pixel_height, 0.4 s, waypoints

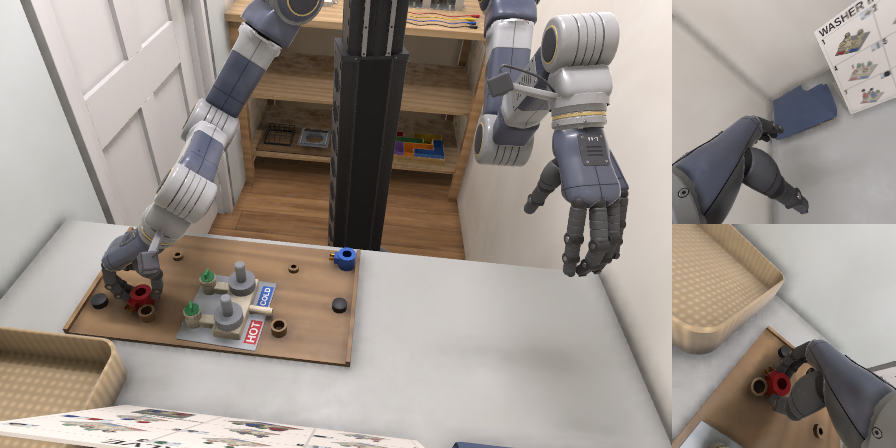R -309 620 504, 1 100 0, -100 1 5, 30, tips 15 22 124, 24 68 126, 6 67 125, -10 40 66, -21 40 59. L 298 401 439, -1 100 -2, -14 2 99, 96, tips 15 12 123, 21 -106 124, 4 -106 125, -13 -107 122, -28 -104 102. Base. Camera 657, 3 67 74, 100 -4 0

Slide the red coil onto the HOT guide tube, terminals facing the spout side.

R139291037500500500483t501512497i499494498m500496498r500500497l500500497 L550234256 B500500500
